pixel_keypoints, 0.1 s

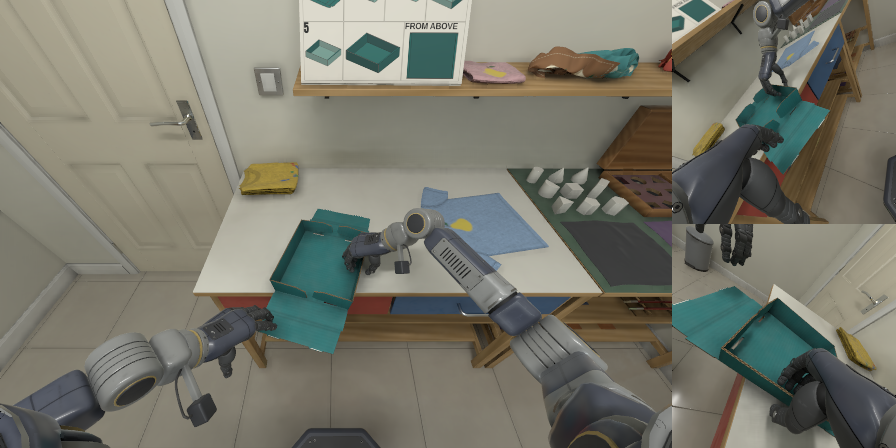R 67 125 728, -5 68 73, -96 -23 15, 28, tips 15 25 125, 21 68 125, 4 68 125, -12 67 122, -27 70 109. L -176 254 543, 5 64 77, -62 62 -48, 96, tips 15 12 123, 21 -105 124, 4 -106 125, -13 -106 121, -28 -103 103. Base. Head 0 46. Camera 1445, 0 -70 -72

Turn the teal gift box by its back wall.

R529525500530568501516563499t500505500i500495500m500495500r500495500l500495500 L393653500t500500500i500499500m500500500r500500501l500499500 E500499
